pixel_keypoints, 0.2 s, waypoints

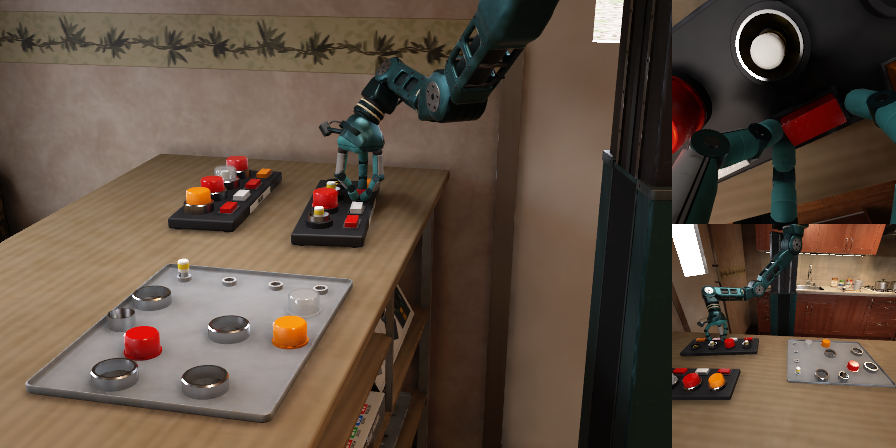R 49 -63 1847, -2 95 31, 92 -11 38, 37, tips 0 -10 153, 52 30 153, -9 5 153. Base. Camera 1405, -1 -95 -31

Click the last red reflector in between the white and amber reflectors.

R524366500509454500536450501t500500500i501501500m499500500 B500500500
